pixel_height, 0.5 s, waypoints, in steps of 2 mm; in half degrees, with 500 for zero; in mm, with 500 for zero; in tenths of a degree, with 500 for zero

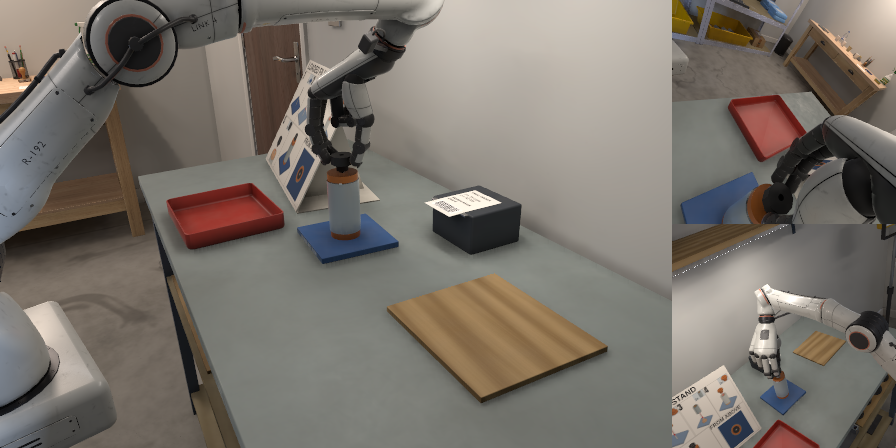R -4 280 936, 0 100 1, -82 -1 57, 35, tips 22 38 177, 33 95 178, 9 94 178, -14 57 94, -30 55 84. Base. Camera 1271, -2 41 91, 100 6 0

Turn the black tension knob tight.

R341154496498542501480t502523493i499487497m499487495r500500496l501501496 B500500500
